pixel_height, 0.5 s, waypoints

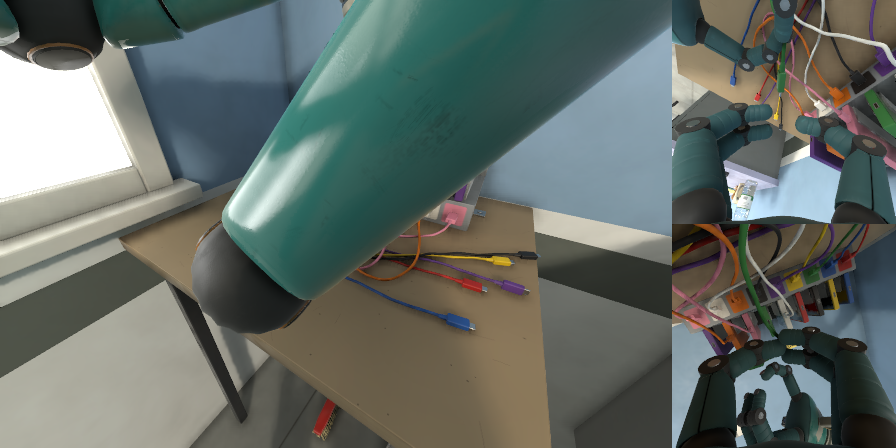R 19 148 334, 28 18 94, -89 -31 33, 0, tips 0 -7 130, 12 3 130, -12 4 130. L 86 98 336, 30 94 -16, 4 15 99, 22, tips 0 20 129, 12 -19 130, -12 -19 130. Base. Head 29 32. Camera 252, 0 53 85, 100 0 0

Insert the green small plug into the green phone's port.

R348186103500500500500t500509494i500493495m500493496 L398152154500500500501t500500500i500500500m500500500 B500500500
